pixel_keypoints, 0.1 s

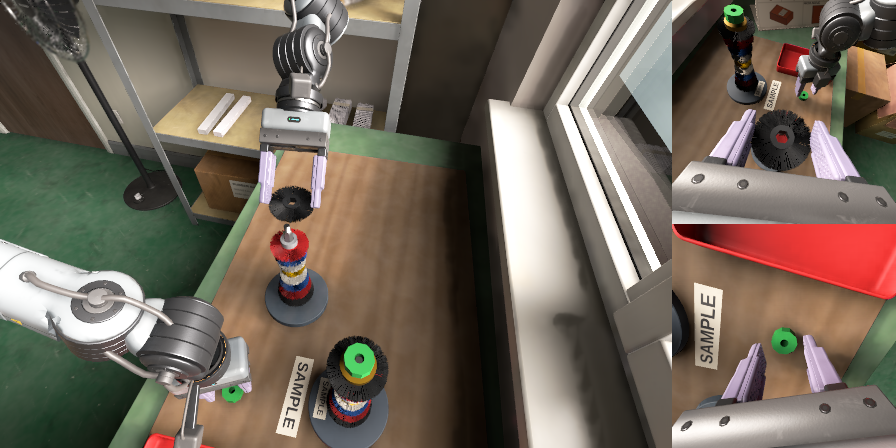R -169 253 513, -2 64 77, -97 18 -17, 45. L -67 -39 483, -9 100 1, -99 -9 5, 64. Base. Camera 615, 2 -64 -77

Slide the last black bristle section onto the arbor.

R370704500 L458354467424476467476483467 B500500500
